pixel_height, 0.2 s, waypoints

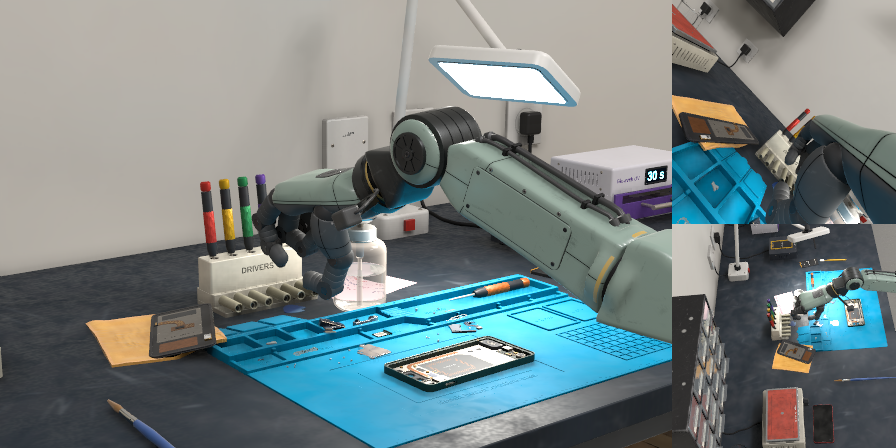R -45 345 1196, -18 92 34, -69 -36 62, 16, tips 22 32 128, 23 81 130, 8 52 89, -13 49 79. Camera 400, 0 23 97, 100 0 0

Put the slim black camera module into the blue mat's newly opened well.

R310278053505485492498t500501500i500498500m500500502r500499500
